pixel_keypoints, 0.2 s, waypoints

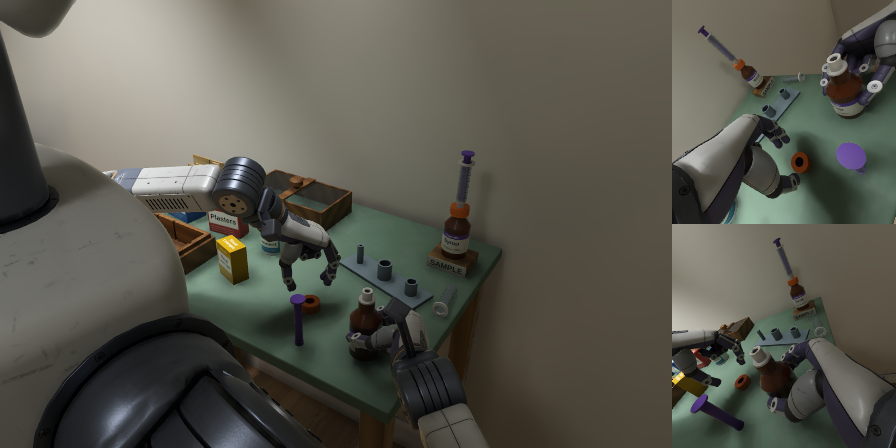R 50 166 831, -66 9 75, 68 -37 64, 44, tips 16 16 124, 24 74 125, 6 75 125, -10 43 56, -22 41 51. L -47 99 918, -1 86 50, -92 19 -34, 48, tips 15 -15 124, 24 -78 126, 7 -78 125, -10 -40 66, -21 -39 60. Base. Camera 608, 1 -87 -50

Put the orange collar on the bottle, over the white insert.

R589662502520666507539644496t502542485i497477494m499478492r501499501l501499501 L471514513456606513489594511t500500500i500500500m500500500r500501499l500500500 B499500500
